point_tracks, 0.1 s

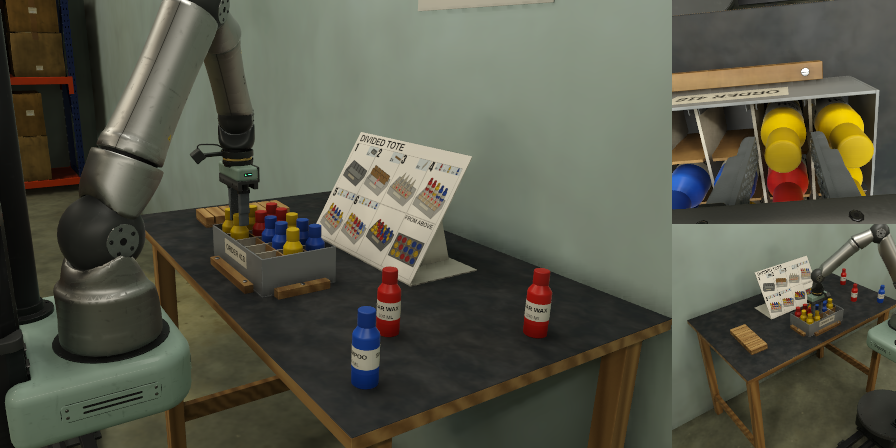R -215 -15 1329, -1 96 28, -52 -25 82, 42. Base. Camera 482, 1 -96 -28
0: (236.6, 163.1, 1.295)
1: (243.8, 219.8, 1.303)
2: (233.1, 213.1, 1.354)
base: (0.000, 0.000, 0.000)

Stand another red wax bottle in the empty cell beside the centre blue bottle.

0: (236.9, 160.4, 1.293)
1: (244.1, 217.2, 1.301)
2: (233.3, 210.6, 1.352)
